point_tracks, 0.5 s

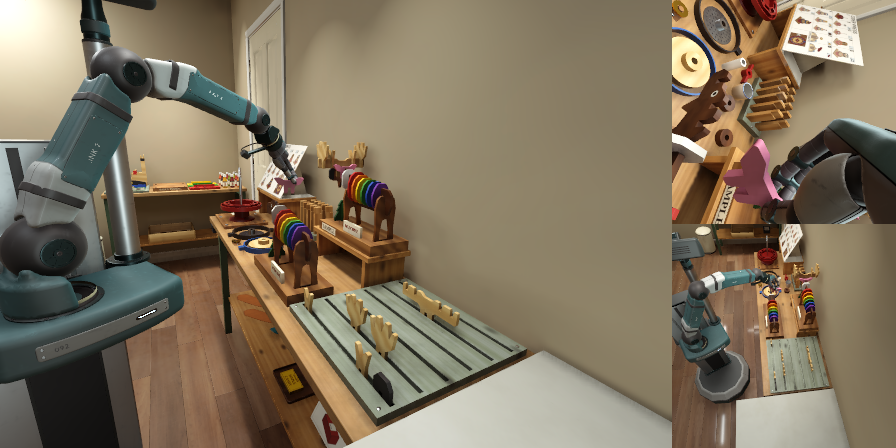R -143 -148 1085, 50 83 25, -7 -26 96, 4, tips 15 36 125, 24 55 126, 7 56 125. Base. Camera 1254, 3 -96 -26
0: (272.8, 147.5, 1.054)
1: (292.2, 179.4, 1.073)
2: (292.7, 178.5, 1.097)
3: (0.015, 0.036, 0.125)
4: (0.024, 0.055, 0.126)
5: (0.007, 0.056, 0.125)
base: (0.000, 0.000, 0.000)

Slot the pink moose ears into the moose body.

0: (272.6, 147.5, 1.055)
1: (292.2, 179.4, 1.076)
2: (292.5, 178.6, 1.095)
3: (0.017, 0.048, 0.121)
4: (0.022, 0.047, 0.123)
5: (0.006, 0.051, 0.123)
base: (0.126, 0.015, 0.243)
